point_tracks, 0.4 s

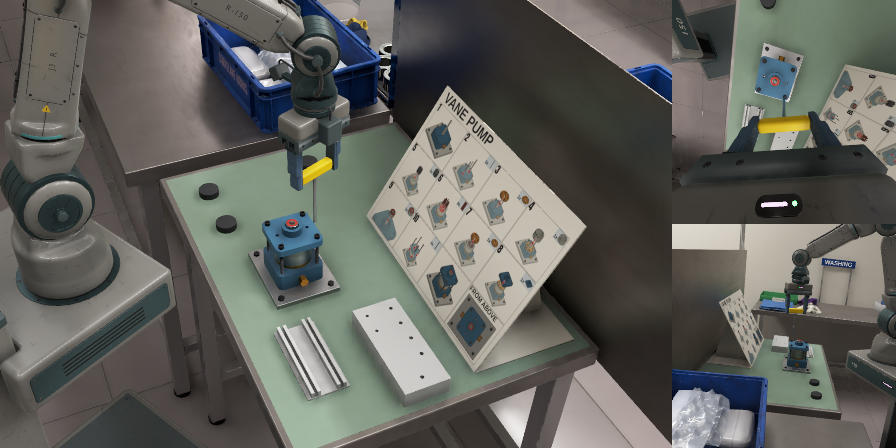R -34 -85 1337, -1 76 65, 70 -45 55, 69. Base. Camera 1047, 1 -76 -65
0: (313.3, 106.7, 1.259)
1: (293.4, 182.0, 1.313)
2: (333.0, 159.0, 1.361)
base: (0.000, 0.000, 0.000)

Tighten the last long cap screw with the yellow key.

0: (315.7, 108.0, 1.259)
1: (299.1, 182.6, 1.314)
2: (332.1, 160.8, 1.360)
